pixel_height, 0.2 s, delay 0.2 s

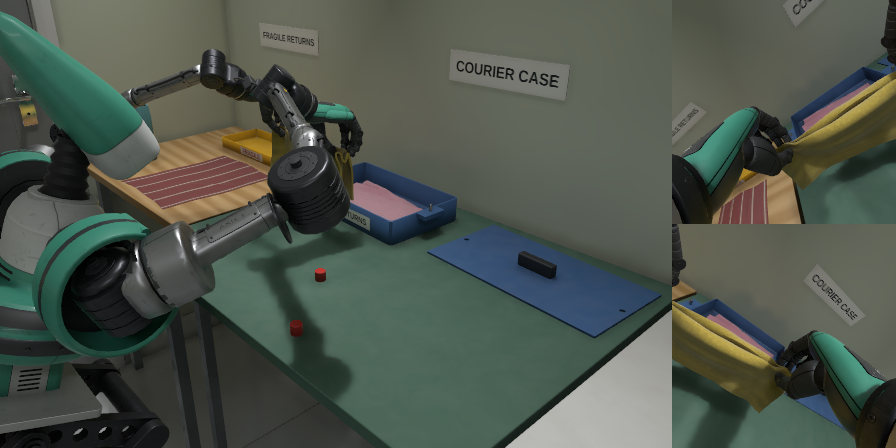R -2 392 1202, 23 96 17, 76 -28 58, 8, tips 16 39 123, 21 62 125, 4 62 125, -12 58 122, -28 60 109. L -128 391 1363, 22 96 17, -75 28 -59, 8, tips 15 -39 122, 21 -62 125, 4 -62 125, -12 -58 122, -27 -60 110. Base. Camera 601, -1 42 91, 100 2 0

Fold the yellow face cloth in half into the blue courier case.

R377143207512501486492t500504499i500495499m500499500r500500500l500500500 L320124207512500486492t500496498i500504499m500502499r500500500
